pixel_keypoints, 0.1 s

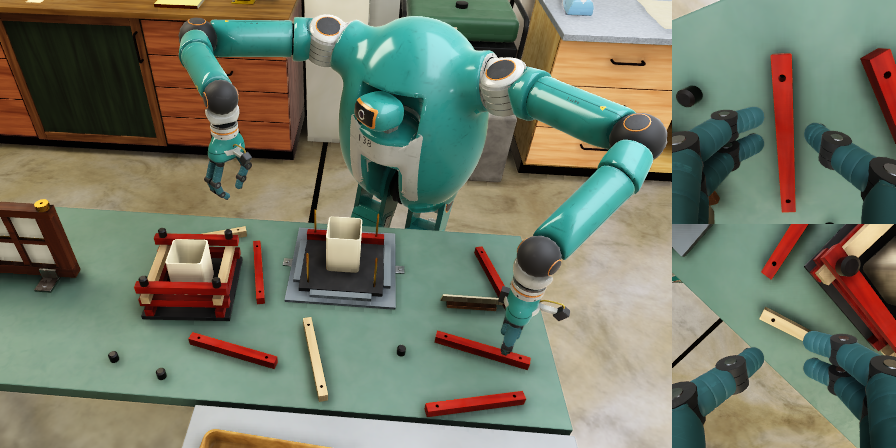R -251 -87 1283, -4 77 64, -67 46 -59, 29, tips 0 -24 145, 12 22 146, -12 23 146. L 348 233 1084, -1 75 66, -44 59 -68, 30, tips 0 24 146, 12 -23 147, -12 -23 147. Base. Camera 945, 1 -76 -65

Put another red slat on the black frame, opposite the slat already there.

R390380500404437502386452498t500500500i500500500m500500500 L690623504675693505678668502t500499500i500500500m500500500 B500500500
